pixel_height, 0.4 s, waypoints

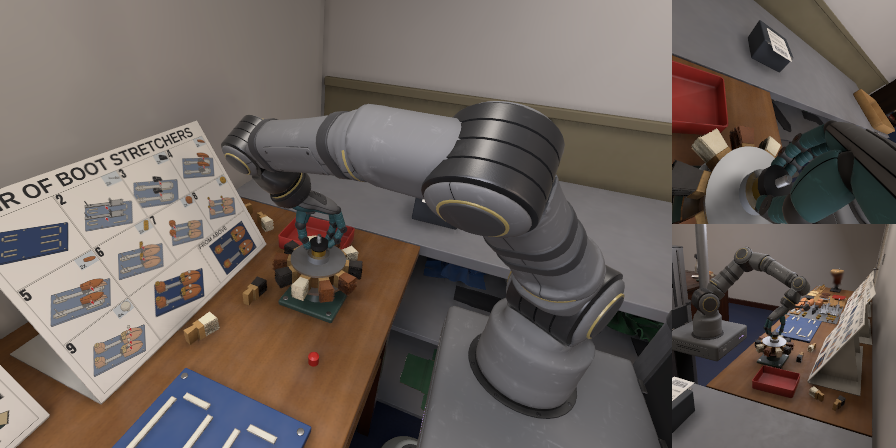R -10 358 515, 0 100 0, 93 0 38, 26, tips 14 20 104, 20 58 105, 5 58 105. Base. Camera 486, 3 53 85, 100 -6 0

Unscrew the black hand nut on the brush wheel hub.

R318240129500402500485t500515496i499493498m500492497 B500500500
